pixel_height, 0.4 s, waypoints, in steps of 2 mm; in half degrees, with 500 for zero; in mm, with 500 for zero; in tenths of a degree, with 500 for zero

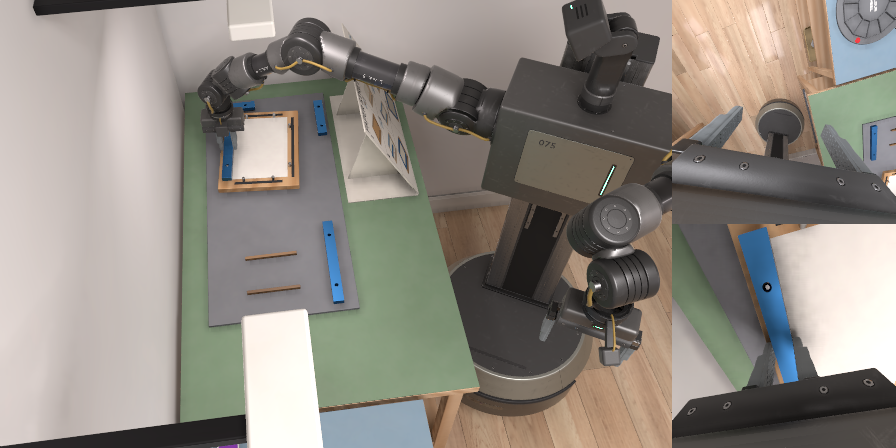R -330 1339 1278, 0 100 0, 100 0 5, 25. L 386 1005 491, 0 100 0, -92 0 39, 110. Base. Camera 2166, -2 80 60, 100 2 0

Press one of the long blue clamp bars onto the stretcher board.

R228146408501500500475 L580344580 B500500500
